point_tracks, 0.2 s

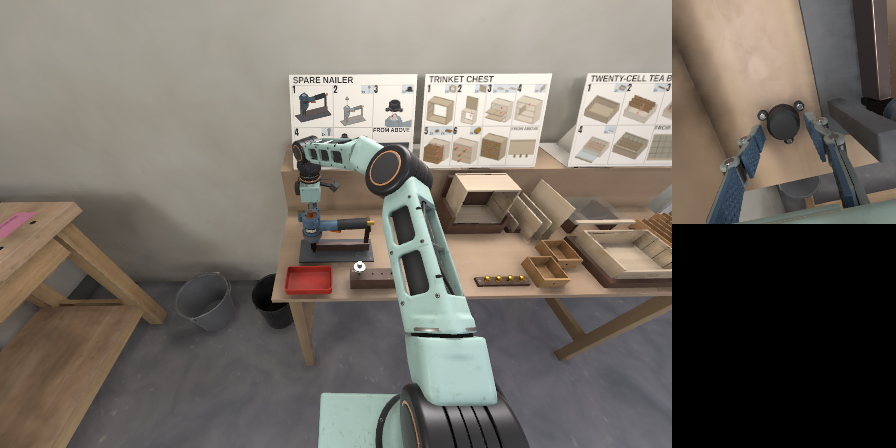R -80 -12 884, 1 72 69, 2 69 -72, 59. Base. Camera 1472, 0 -72 -70
0: (310.6, 193.6, 0.801)
1: (313.6, 212.8, 0.913)
2: (312.6, 227.4, 0.856)
base: (0.000, 0.000, 0.000)

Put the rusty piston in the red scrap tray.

0: (310.5, 188.1, 0.786)
1: (313.1, 210.5, 0.889)
2: (312.4, 220.6, 0.849)
